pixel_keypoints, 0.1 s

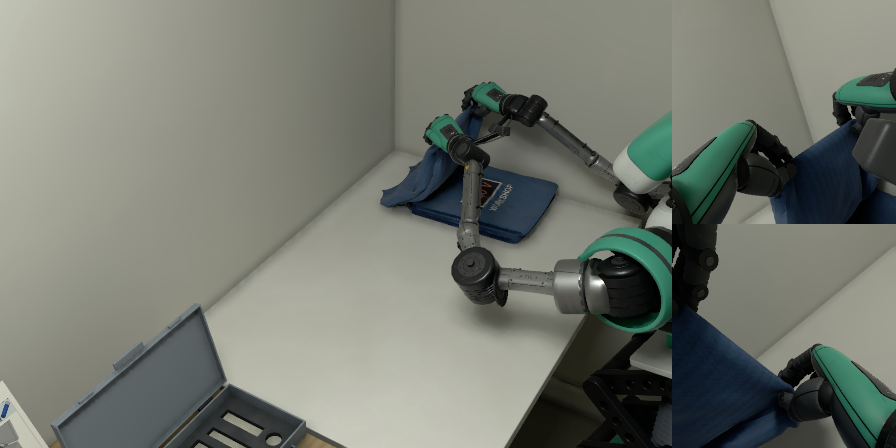R 361 -304 2199, -25 25 93, -61 -79 5, 0, tips 11 43 122, 22 57 125, 4 60 127, -13 52 122, -28 53 109. L 279 -222 2086, 2 15 99, 50 85 -14, 0, tips 20 -44 123, 21 -59 127, 4 -55 125, -12 -50 119, -28 -51 109. Base. Camera 1255, -4 -82 -57

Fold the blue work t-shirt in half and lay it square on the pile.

R649300505631329505629324505t509532482i497480490m501486493r500499499l500501500 L611345504607369504603359504t501468481i498524489m500511494r500500500l500500500 B490507498
